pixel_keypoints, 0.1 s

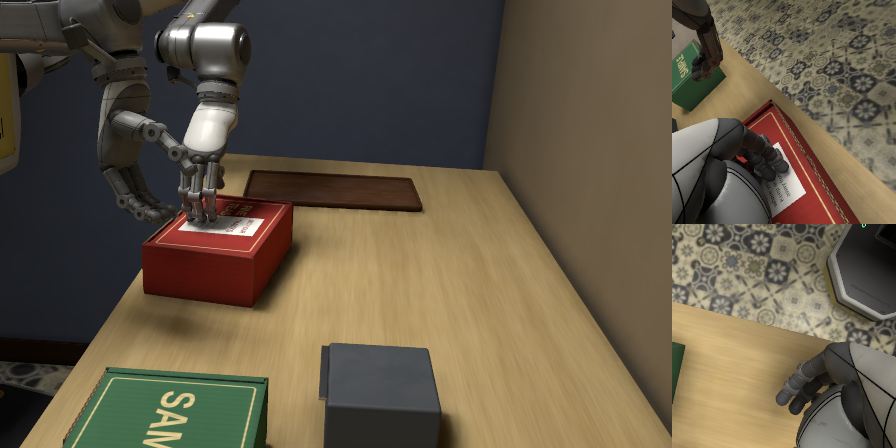R -202 -41 883, 73 66 -18, -55 72 42, 58, tips 13 14 134, 25 88 135, 6 88 135, -11 89 131. L -206 -43 1151, 2 84 54, 17 -54 83, 84, tips 10 0 134, 25 -100 136, 6 -101 135, -11 -102 131. Base. Camera 473, 6 -94 -35

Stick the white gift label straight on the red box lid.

R268354500t500500500m500500500 L362341496381419499360472496t500500500i500496500m500498501r500499500
